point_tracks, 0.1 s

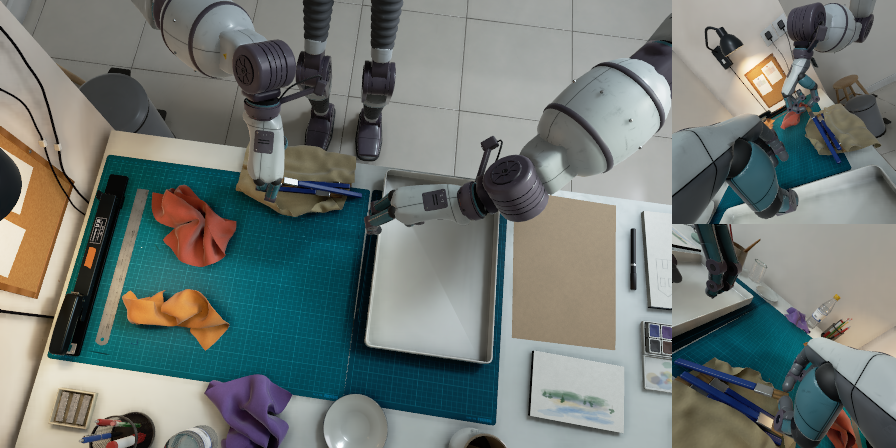R -130 -92 1024, -8 28 96, -11 95 -29, 1, tips 24 43 133, 27 72 135, 9 56 78. L 113 -7 969, -27 31 91, 96 -1 29, 49, tips 21 -23 153, 30 -93 155, 6 -93 154. Base. Camera 1038, 1 -29 -96
0: (268.9, 154.1, 0.909)
1: (272.4, 173.5, 1.027)
2: (271.0, 183.0, 1.021)
3: (0.024, 0.043, 0.133)
4: (0.027, 0.072, 0.135)
5: (0.009, 0.056, 0.078)
10: (419.6, 197.6, 0.860)
11: (409.4, 219.3, 0.979)
12: (376.5, 219.7, 0.959)
13: (0.021, -0.023, 0.153)
14: (0.030, -0.093, 0.155)
15: (0.006, -0.093, 0.154)
base: (0.000, 0.000, 0.000)

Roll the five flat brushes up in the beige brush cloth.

0: (263.2, 156.6, 0.927)
1: (268.2, 176.1, 1.044)
2: (266.8, 184.9, 1.038)
3: (0.025, 0.050, 0.130)
4: (0.028, 0.067, 0.132)
13: (0.021, -0.024, 0.153)
14: (0.030, -0.092, 0.155)
